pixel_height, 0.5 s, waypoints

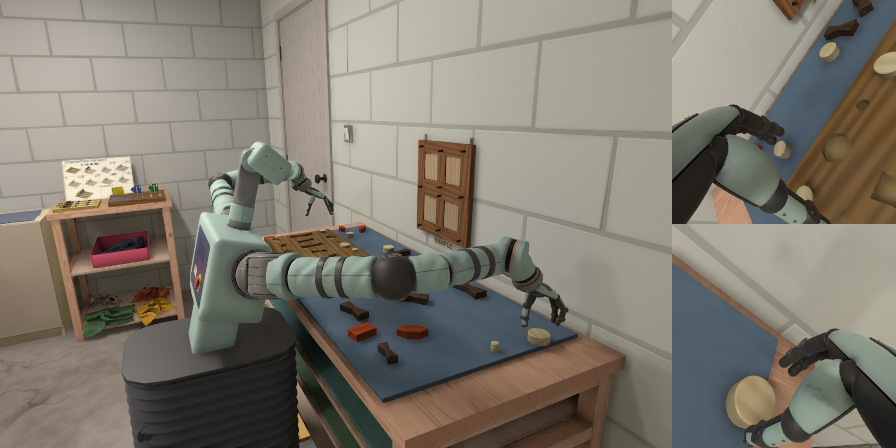R 466 503 911, -1 100 1, 99 0 15, 63, tips 13 1 105, 18 77 106, 3 77 105. L -83 423 1711, 0 100 -1, -99 0 -15, 81, tips 13 10 103, 18 -89 104, 3 -90 105. Base. Camera 568, -1 27 96, 100 3 0

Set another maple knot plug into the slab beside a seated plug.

R540323059500501499499t500499500i500501500m500501500 L318212145500500500500 B500500500
